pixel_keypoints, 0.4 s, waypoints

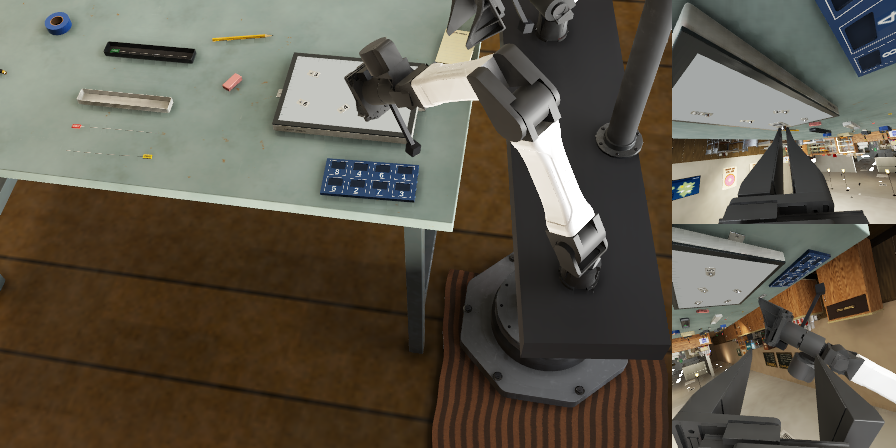R 245 -366 1622, -77 63 6, 37 52 -77, 75. L 54 -232 1700, -47 -10 88, -72 61 -33, 6. Camera 2184, -9 -53 -84

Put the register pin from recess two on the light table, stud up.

L561325524530331525537324524
